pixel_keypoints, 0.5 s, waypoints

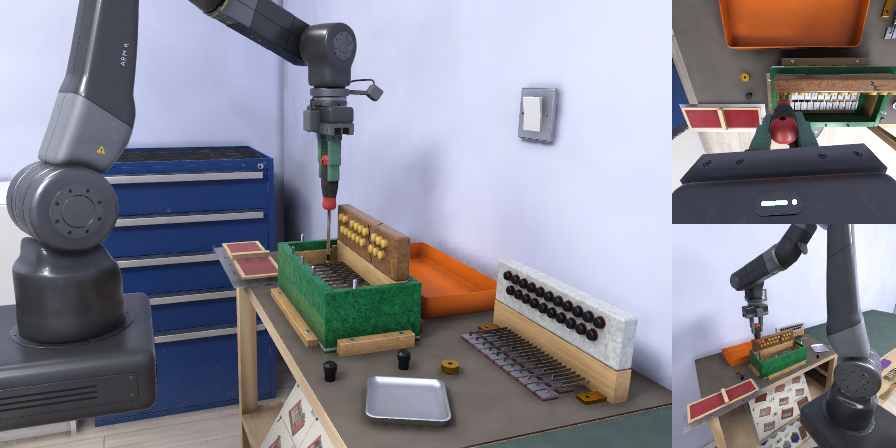R -13 -94 1083, -1 97 23, 41 22 -89, 31. Base. Camera 387, 1 -97 -23

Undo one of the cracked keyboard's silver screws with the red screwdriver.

R492326501488425486496426515
